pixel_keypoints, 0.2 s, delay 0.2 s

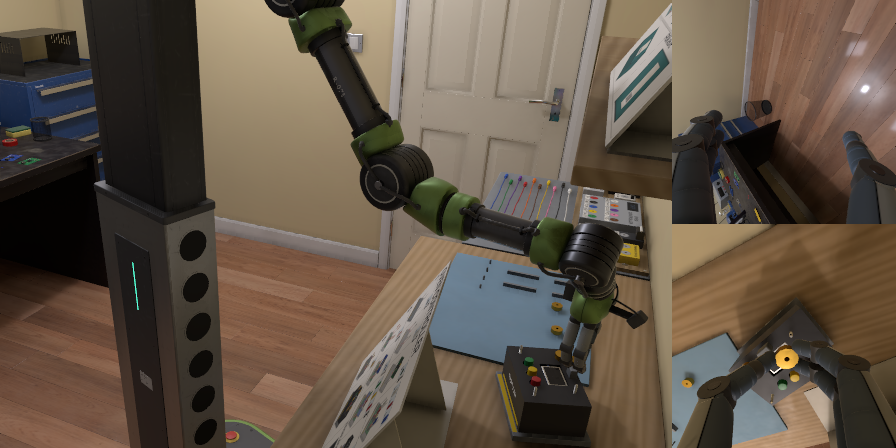R 415 228 1056, -3 91 42, -65 30 -70, 15, tips 0 -15 144, 12 17 146, -12 16 146. L -636 -127 1951, 3 40 92, -14 91 -39, 126, tips 0 75 145, 12 -74 147, -12 -74 147. Base. Camera 1620, 3 -91 -41

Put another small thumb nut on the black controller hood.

R756632496743717491738726500t500508497i500493497m500493497 L286411500293469500305408500
